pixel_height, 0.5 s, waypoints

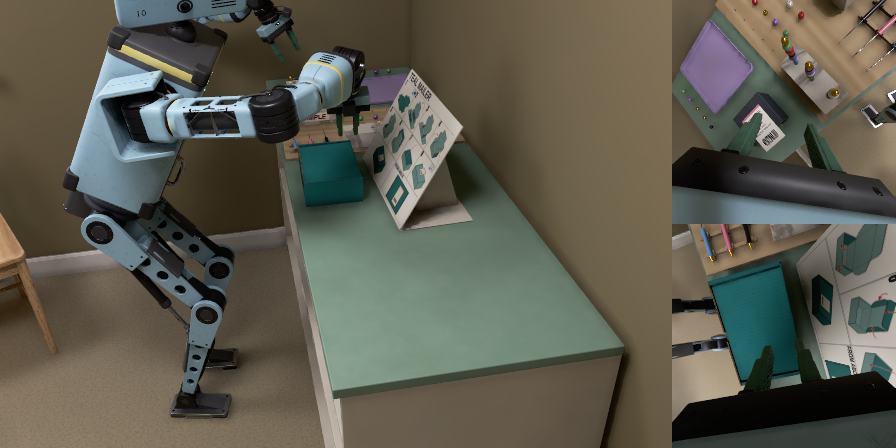R -2 743 1666, -2 97 24, 99 0 10, 30. L -185 696 2200, 41 91 5, -69 34 -63, 60. Base. Camera 918, -2 53 85, 100 5 0

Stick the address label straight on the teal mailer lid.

R347129175500500500500 L283066140541545471500 B500500500
